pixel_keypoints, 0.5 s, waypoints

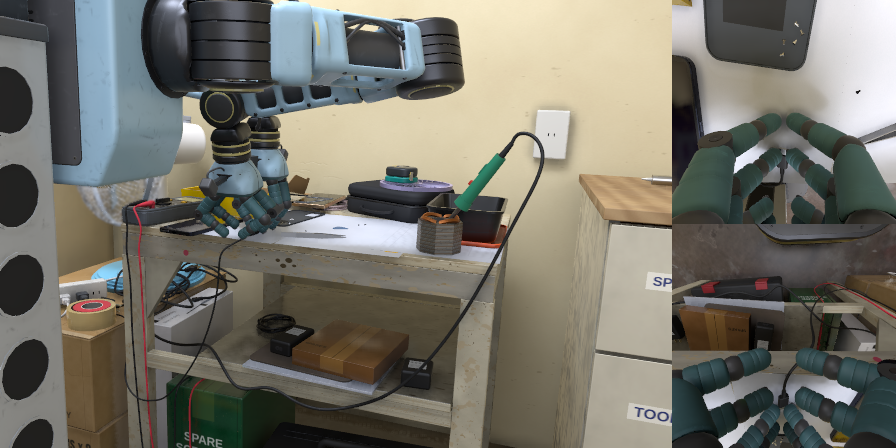R -159 23 960, 2 93 37, -95 -10 29, 17, tips 19 -17 109, 19 16 110, -19 16 109, -19 -17 109. L -130 -1 1034, -3 98 21, 94 10 -33, 3, tips 19 10 131, 19 -10 131, -19 -9 131, -19 10 131. Base. Camera 841, 3 -98 -19

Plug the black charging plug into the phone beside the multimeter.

R397415500414521499392517501t500501500i500500500m500500501r500500500 L423398492428500493419498491t500500500i500500500m500499500r500500500 B500500500
